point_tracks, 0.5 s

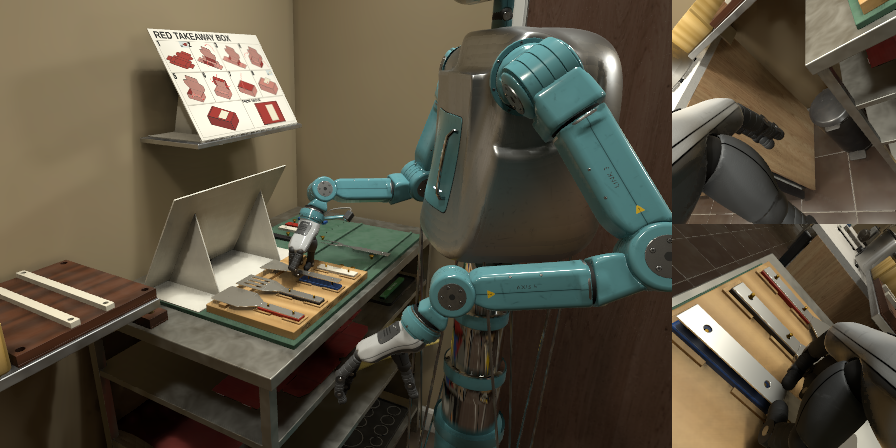R -87 129 1242, -6 94 35, -49 27 -83, 6, tips 18 31 106, 18 61 107, 6 44 68. L 70 280 813, 0 95 32, 100 0 1, 96, tips 15 12 123, 21 -106 124, 4 -106 125. Base. Camera 1432, 0 -95 -32
0: (302.7, 229.8, 1.201)
1: (303.7, 271.8, 1.253)
2: (298.1, 275.6, 1.232)
3: (0.018, 0.031, 0.106)
4: (0.018, 0.061, 0.107)
5: (0.006, 0.044, 0.068)
10: (379.3, 327.9, 0.774)
11: (411.7, 391.0, 0.813)
12: (342.1, 391.1, 0.812)
13: (0.015, 0.012, 0.123)
14: (0.021, -0.106, 0.124)
15: (0.004, -0.106, 0.125)
base: (0.000, 0.000, 0.000)

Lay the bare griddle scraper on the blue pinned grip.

0: (302.2, 234.3, 1.203)
1: (303.0, 276.1, 1.255)
2: (298.0, 279.5, 1.236)
3: (0.018, 0.032, 0.106)
4: (0.018, 0.058, 0.106)
